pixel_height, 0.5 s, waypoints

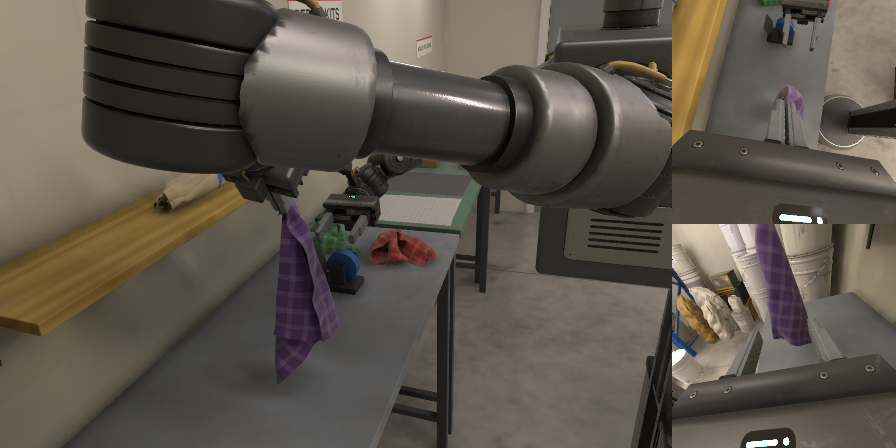R -29 394 896, -36 18 -91, -93 0 37, 60. L -102 252 709, 11 77 63, 91 18 -37, 2. Base. Camera 637, -3 38 92, 100 8 0

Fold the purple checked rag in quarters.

R336238237497507501500 L280199389497478489498 B500500500
